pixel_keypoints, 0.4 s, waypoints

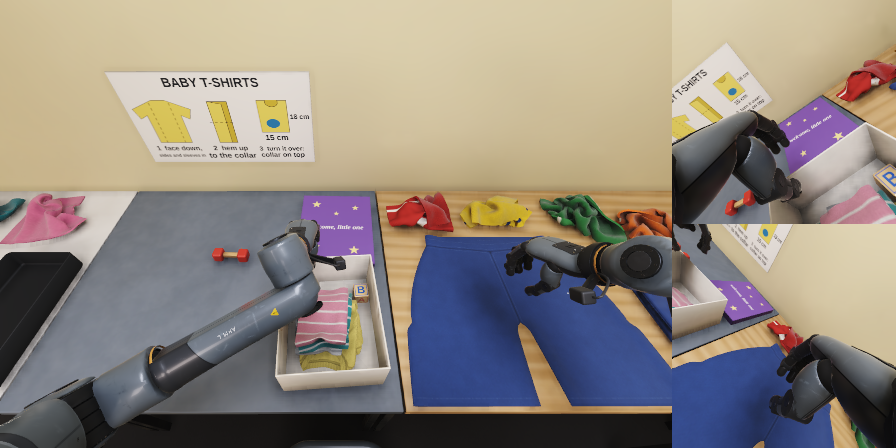R 373 109 575, 1 66 75, -26 -72 64, 30, tips 17 24 123, 26 70 125, 6 70 124, -15 70 121. L -57 63 689, 6 51 86, 2 86 -51, 49, tips 17 -14 123, 27 -80 125, 6 -80 125, -13 -40 67. Base. Head 0 49. Camera 748, 0 -66 -75

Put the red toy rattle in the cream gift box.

R718525500692594504678567497t500500500i501501499m500501500r500499500 L410476583422537566426498571t500502500i500499500m500499500r500500500 B500500500 E500500
